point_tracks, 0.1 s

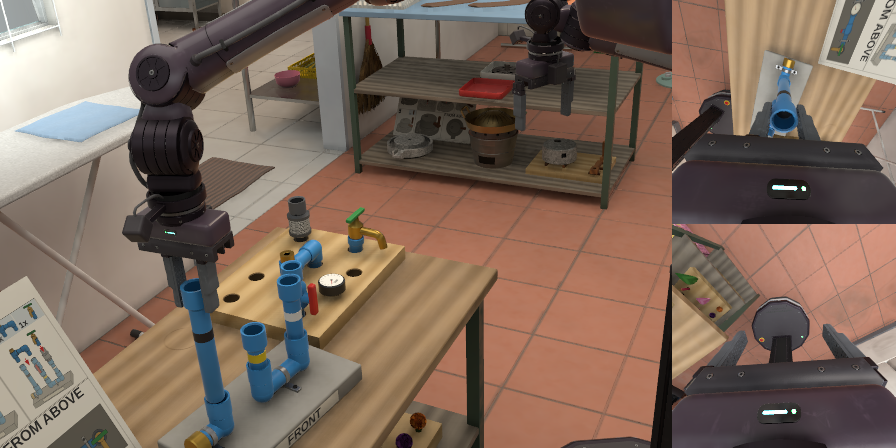R 413 -214 1612, 9 89 45, 86 -30 42, 110. L -177 94 1024, 8 89 45, -90 -12 41, 34. Base. Camera 1588, -8 -89 -45
0: (544.2, 56.4, 1.558)
1: (517.6, 123.5, 1.585)
2: (566.4, 107.7, 1.639)
10: (179.1, 212.6, 0.970)
11: (177.7, 294.2, 1.035)
12: (213.2, 301.0, 1.013)
base: (0.000, 0.000, 0.000)

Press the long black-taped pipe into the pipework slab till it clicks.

0: (544.3, 56.3, 1.558)
1: (517.8, 123.5, 1.585)
2: (566.6, 107.6, 1.639)
10: (181.2, 220.7, 0.976)
11: (183.0, 301.8, 1.040)
12: (211.7, 307.6, 1.021)
